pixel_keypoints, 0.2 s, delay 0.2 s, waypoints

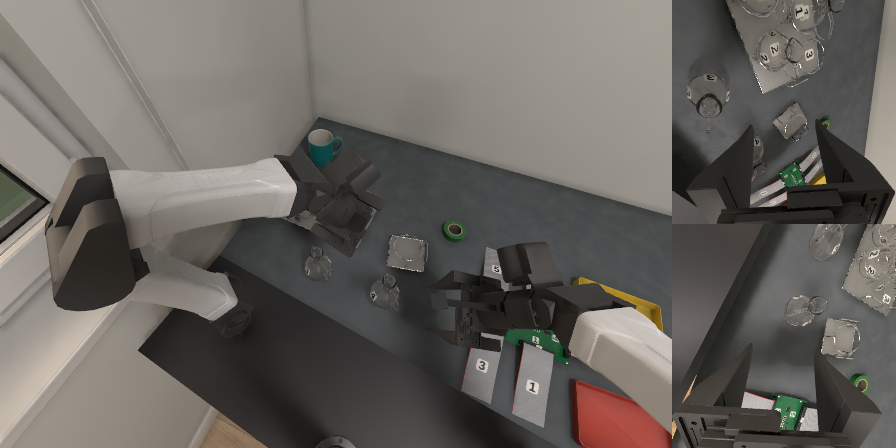R 185 160 573, -35 28 89, 13 -93 35, 75. L 8 -22 657, 34 21 92, 53 -85 0, 75. Camera 1493, 0 -54 -84

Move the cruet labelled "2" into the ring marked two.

R644620500 L480461499
